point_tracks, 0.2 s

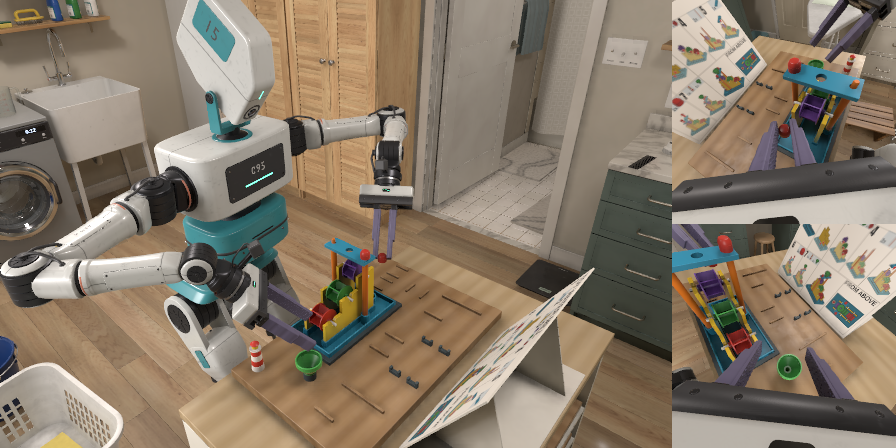R -61 212 1000, 73 54 42, 12 50 -86, 78. L 111 71 1172, -9 97 -24, -99 -6 15, 21. Camera 832, -3 -86 -51
0: (258.4, 299.2, 0.950)
1: (303.6, 311.6, 1.042)
2: (306.9, 344.5, 0.958)
10: (384.8, 204.6, 1.201)
11: (372.9, 252.1, 1.176)
12: (390.0, 253.2, 1.169)

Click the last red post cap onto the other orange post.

0: (250.4, 313.5, 0.944)
1: (296.3, 325.1, 1.036)
2: (299.0, 359.3, 0.952)
10: (371.0, 189.0, 1.186)
11: (359.7, 236.9, 1.161)
12: (372.9, 237.9, 1.156)
